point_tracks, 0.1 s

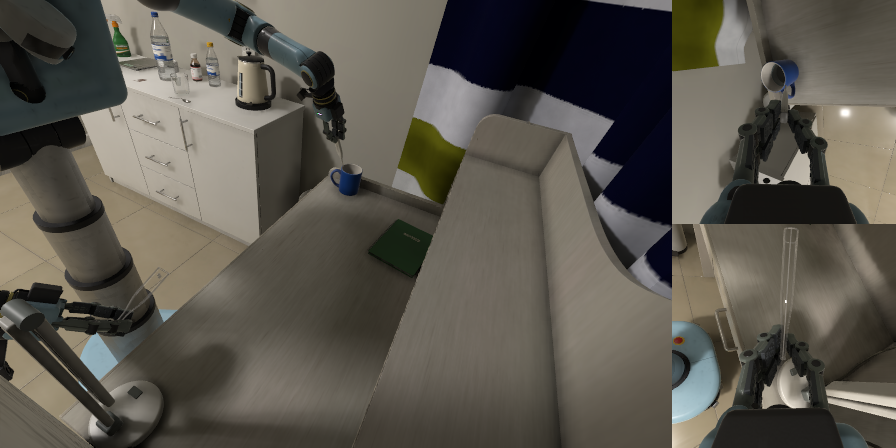R -375 178 543, 69 32 65, 65 11 -75, 0. L 1 -269 952, 20 48 85, -63 73 -27, 10. Camera 644, 12 -76 -63
0: (34.1, 315.3, 0.466)
1: (123.2, 321.4, 0.551)
2: (124.7, 325.5, 0.536)
10: (326.5, 105.4, 0.849)
11: (332.2, 139.7, 0.948)
12: (338.2, 133.5, 0.956)

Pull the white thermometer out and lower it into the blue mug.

0: (33.9, 315.4, 0.465)
1: (123.1, 321.5, 0.551)
2: (124.6, 325.6, 0.536)
10: (328.1, 106.0, 0.858)
11: (334.7, 138.4, 0.959)
12: (338.7, 134.2, 0.963)
